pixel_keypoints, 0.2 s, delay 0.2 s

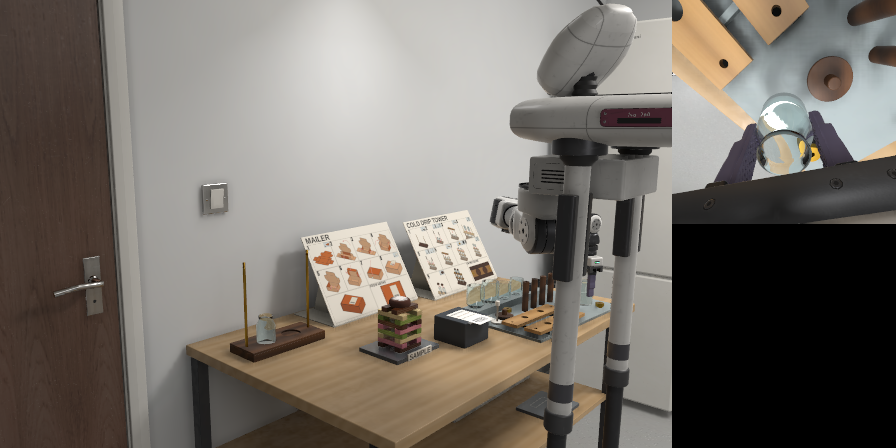R 807 216 2010, 1 98 17, -26 -16 95, 52. Base. Camera 1419, -1 -99 -17

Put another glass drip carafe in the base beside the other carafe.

R723529481727587483716580479 B500500500
